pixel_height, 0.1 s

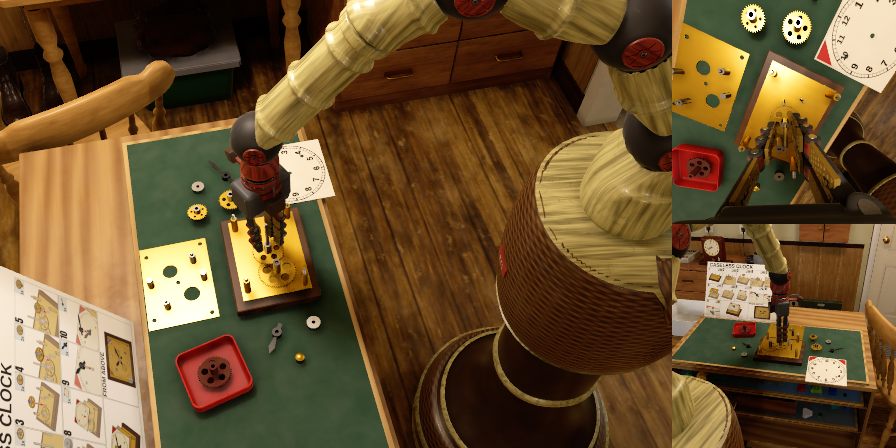R -101 1118 739, 0 100 0, 76 0 65, 25. Base. Camera 1220, 2 82 57, 100 -3 0

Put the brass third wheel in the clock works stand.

R264225140500500500500 B500500500
